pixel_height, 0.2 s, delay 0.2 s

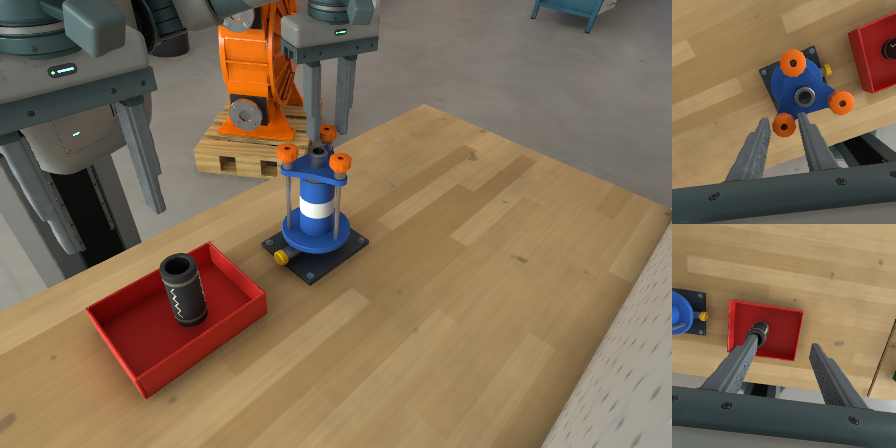R -204 276 310, 0 100 0, -70 0 -71, 74. L 3 326 595, 0 100 0, -85 0 -52, 39. Camera 541, 3 66 75, 100 -5 0

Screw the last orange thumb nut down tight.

R111216265500500500500 L326127215499377501500
